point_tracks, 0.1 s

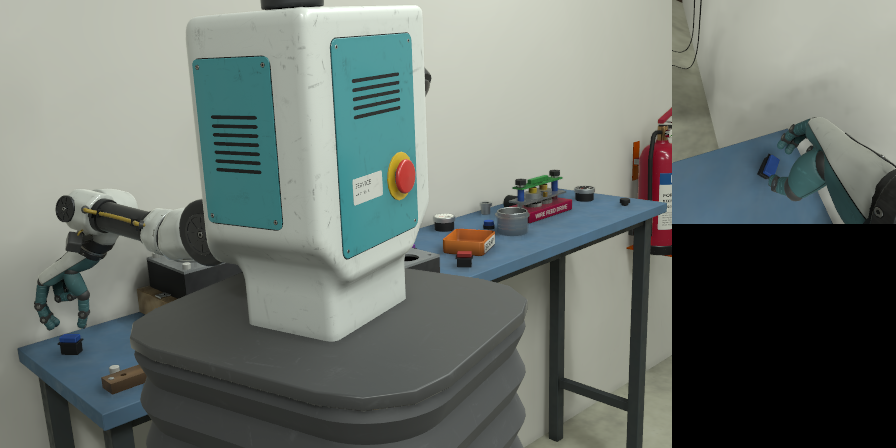R -478 172 1376, 6 97 24, -98 1 19, 40, tips 15 19 125, 24 74 126, 6 74 125, -10 41 66, -21 39 59. Base. Camera 535, -6 -97 -24
0: (55.9, 255.0, 1.347)
1: (81.3, 319.9, 1.371)
2: (50.4, 319.6, 1.382)
3: (0.015, 0.019, 0.125)
4: (0.024, 0.074, 0.126)
5: (0.006, 0.074, 0.125)
6: (-0.010, 0.041, 0.066)
7: (-0.021, 0.039, 0.059)
base: (0.000, 0.000, 0.000)

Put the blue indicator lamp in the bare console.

0: (56.7, 257.0, 1.349)
1: (82.0, 321.8, 1.373)
2: (51.1, 321.4, 1.384)
5: (0.006, 0.073, 0.125)
6: (-0.010, 0.041, 0.065)
